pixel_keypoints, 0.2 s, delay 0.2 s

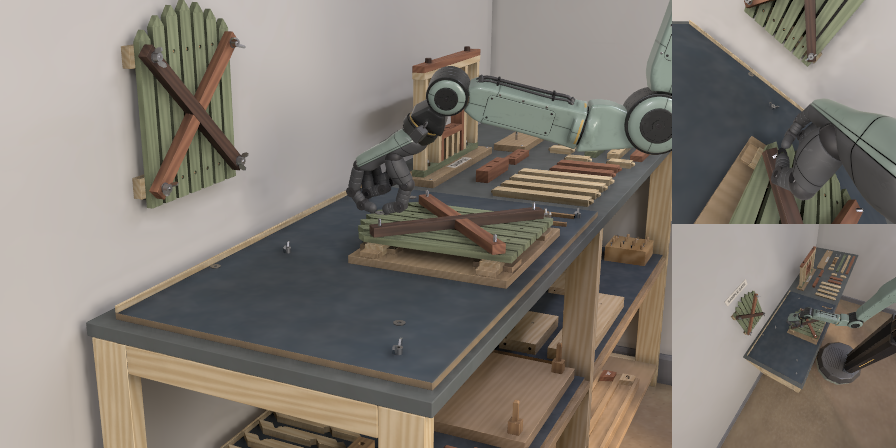R 80 -19 1701, 2 95 30, -87 -13 47, 4, tips 23 39 129, 25 70 131, 8 54 76, -13 51 68. Base. Camera 580, -2 -96 -29

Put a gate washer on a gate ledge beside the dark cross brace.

R542391499547487500538486498t500508496i501493496m500500500r500500500
